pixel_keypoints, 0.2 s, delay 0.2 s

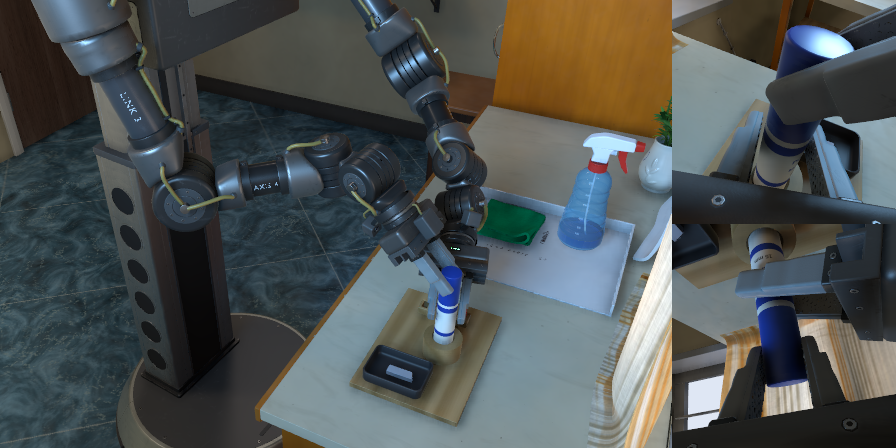R 176 88 1030, 60 79 10, 53 -49 70, 30. L 177 142 1059, -21 82 -54, -97 -13 18, 36. Base. Camera 827, 0 -82 -57

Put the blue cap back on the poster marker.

R566490500602601492621564507 L617538500586627502631637499
